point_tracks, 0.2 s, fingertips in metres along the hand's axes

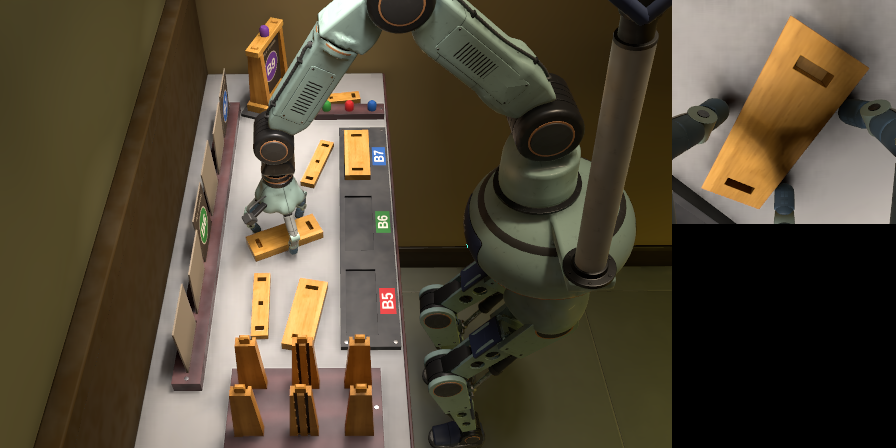R -109 11 1421, 1 66 75, -42 -68 60, 91, tips 0 -54 147, 46 27 146, -46 27 146. Base. Camera 1095, -1 -66 -75
0: (277.9, 187.7, 1.331)
1: (292.4, 247.5, 1.388)
2: (271.9, 210.3, 1.454)
3 thumb: (0.000, -0.054, 0.147)
4 index: (0.046, 0.027, 0.146)
5 middle: (-0.046, 0.027, 0.146)
base: (0.000, 0.000, 0.000)

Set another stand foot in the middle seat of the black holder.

0: (277.8, 187.7, 1.331)
1: (290.0, 243.4, 1.395)
2: (274.0, 214.2, 1.447)
3 thumb: (0.000, -0.042, 0.147)
4 index: (0.035, 0.021, 0.146)
5 middle: (-0.035, 0.020, 0.146)
